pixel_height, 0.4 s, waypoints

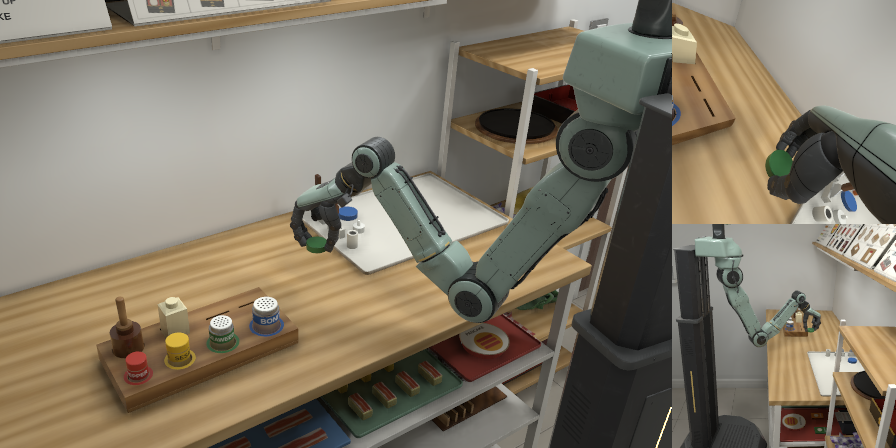R -31 805 1291, 0 100 1, -87 0 50, 41, tips 20 24 149, 31 83 150, 8 84 150, -13 52 68. Base. Camera 928, 1 51 86, 100 -2 0

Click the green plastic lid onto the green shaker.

R288252141499484501486t501516497i499492498m500492497r500499500 B500500500
